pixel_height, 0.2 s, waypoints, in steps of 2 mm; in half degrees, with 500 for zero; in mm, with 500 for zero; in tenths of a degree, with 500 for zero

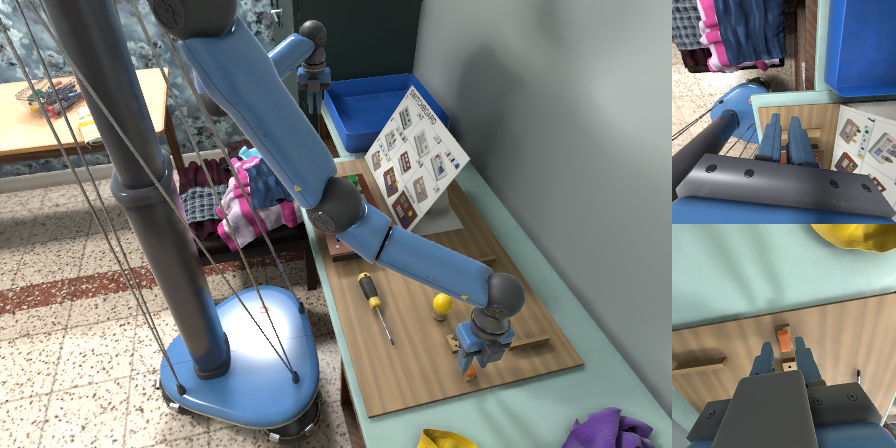R 278 821 447, 0 100 0, -97 0 -25, 31. L -65 688 1231, 0 100 0, 100 0 -1, 13. Base. Camera 1681, 0 69 72, 100 0 0

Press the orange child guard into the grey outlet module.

R471362426500500500500 L314107496500501500500 B500500500
